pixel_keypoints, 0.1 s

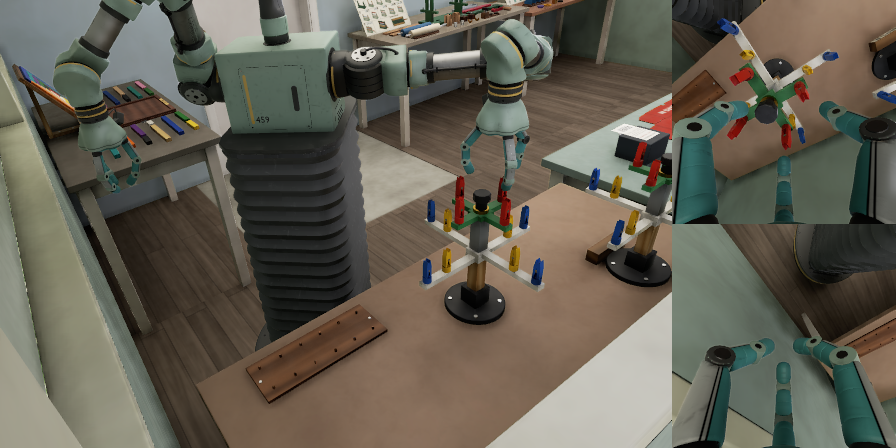R -481 -93 1076, 10 83 55, 84 23 -50, 26, tips 0 -21 146, 18 10 146, -19 10 147. L 322 -106 964, 10 83 55, 84 -36 40, 90, tips 0 53 147, 46 -26 147, -46 -26 146. Base. Camera 829, -10 -83 -55

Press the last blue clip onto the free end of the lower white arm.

R265361500279434498290439501t500500500i500500500m500500500 L635343478652416482609445478t500500500i500500500m501501500
